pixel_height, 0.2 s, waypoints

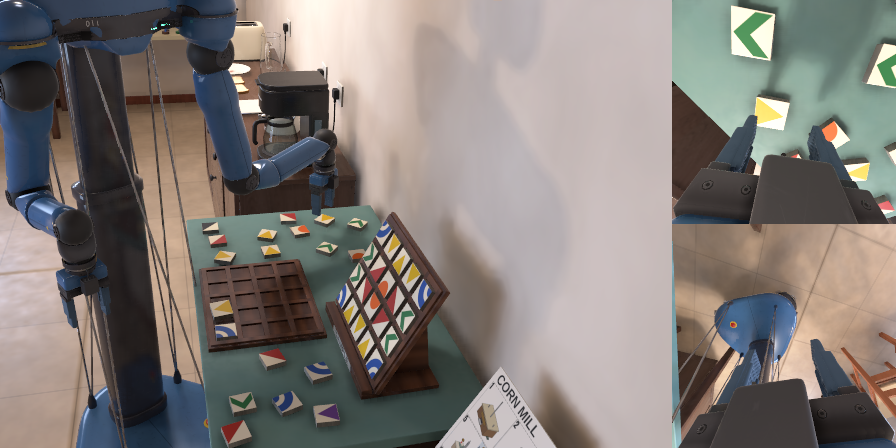R -516 928 1215, 0 100 0, -74 0 -67, 66. L -3 991 1893, 0 100 0, -51 0 -86, 66. Base. Camera 1059, 2 49 87, 100 -4 0

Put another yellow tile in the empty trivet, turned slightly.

R088313132 L323206058500500500500 B500500500
